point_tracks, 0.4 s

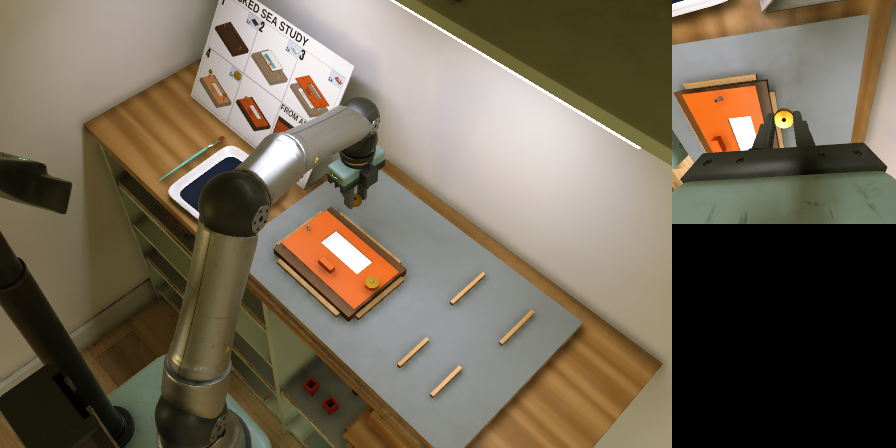R 40 -54 1445, 0 61 79, 75 -52 40, 25. Base. Camera 1203, 0 -61 -79
0: (356.0, 156.5, 1.349)
1: (346.3, 202.2, 1.435)
2: (362.7, 190.9, 1.454)
base: (0.000, 0.000, 0.000)

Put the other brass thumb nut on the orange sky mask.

0: (330.6, 164.0, 1.331)
1: (331.2, 211.0, 1.416)
2: (330.7, 197.4, 1.437)
